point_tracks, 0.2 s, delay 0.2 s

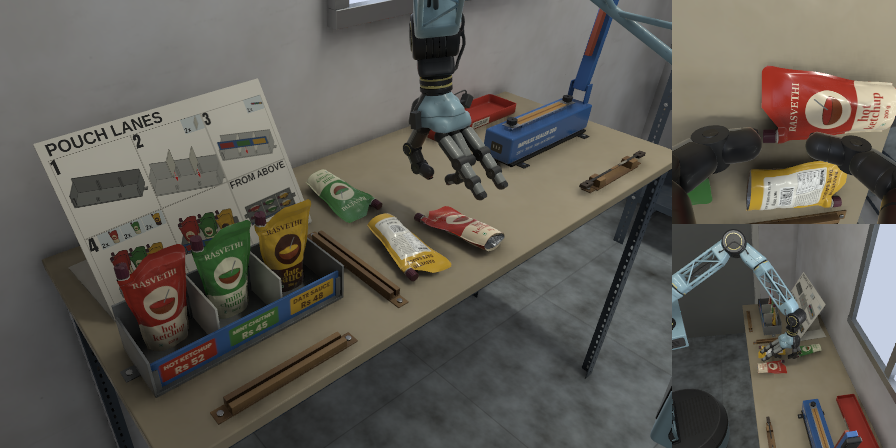R 206 -88 1117, 11 90 43, 62 28 -74, 34, tips 0 -30 158, 30 124 157, 0 27 160, -30 124 157. Base. Camera 642, 0 -83 -56
0: (436.3, 119.8, 1.065)
1: (428.4, 175.6, 1.137)
2: (448.8, 181.6, 1.097)
3: (0.000, -0.030, 0.158)
4: (0.030, 0.124, 0.157)
5: (0.000, 0.027, 0.160)
6: (-0.030, 0.124, 0.157)
base: (0.000, 0.000, 0.000)

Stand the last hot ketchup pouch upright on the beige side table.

0: (434.4, 136.1, 1.085)
1: (426.8, 189.9, 1.157)
2: (447.1, 196.3, 1.117)
5: (0.000, 0.028, 0.160)
